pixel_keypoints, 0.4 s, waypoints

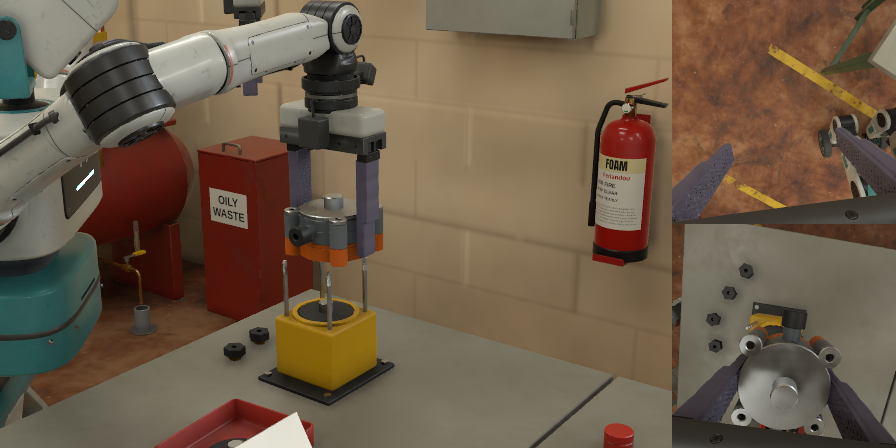R -2 18 1213, 2 96 30, 78 17 -60, 88. L -149 -254 1746, 2 95 30, 1 30 -95, 128. Camera 572, -2 -95 -30

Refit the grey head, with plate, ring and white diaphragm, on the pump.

R485385513458512510518534516 L414186500414298500420278500
